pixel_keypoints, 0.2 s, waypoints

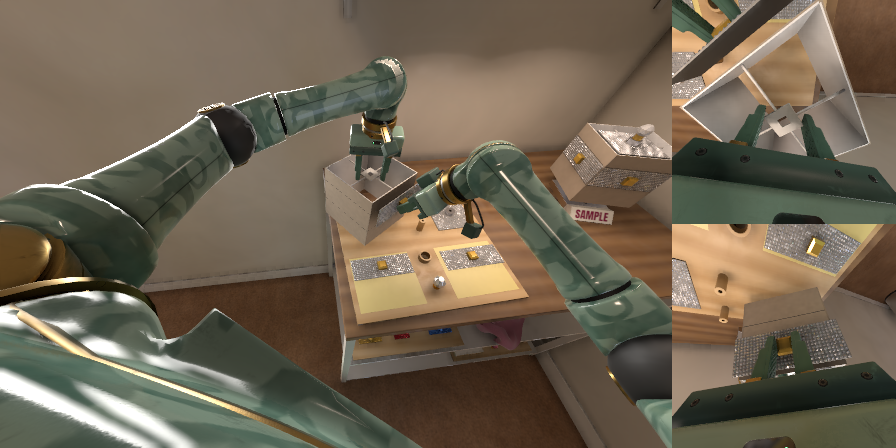R 162 -42 557, -38 19 91, -75 51 -42, 21. L 85 -122 603, -1 61 79, -100 -6 4, 50. Base. Camera 570, 0 -63 -77

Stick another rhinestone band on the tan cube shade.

R611447502572469494567476510 L540358499521424499545425499 B500500500
